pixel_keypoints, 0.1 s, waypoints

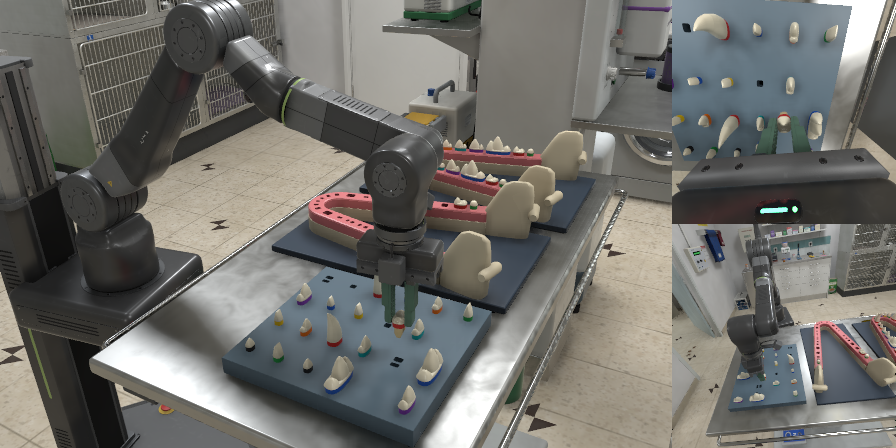R 92 130 931, 4 89 46, 92 14 -37, 18. Base. Camera 1494, -5 -89 -45

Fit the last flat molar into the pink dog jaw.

R572456597565560582577558599 B500499500
